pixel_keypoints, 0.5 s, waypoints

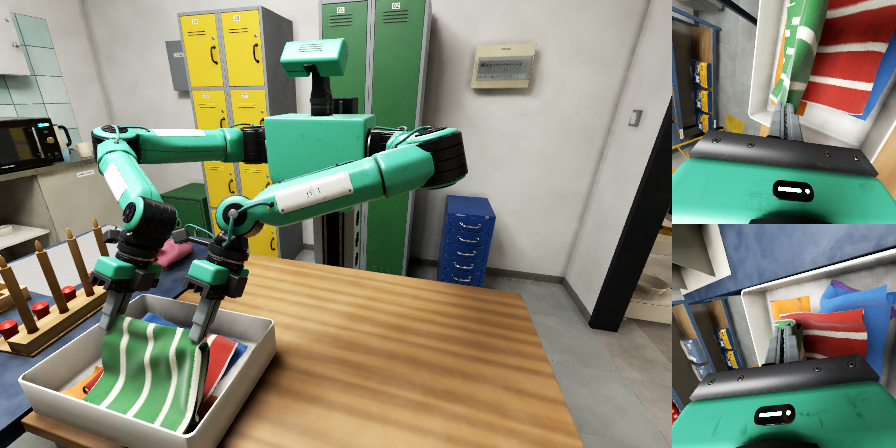R -426 184 597, -34 94 -7, 23 15 96, 3. L -232 184 539, -32 94 -8, 22 16 96, 2. Base. Camera 516, 0 -93 -38

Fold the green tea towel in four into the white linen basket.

R311556551285643555293641545 L399561557377655551372657561 B500500500
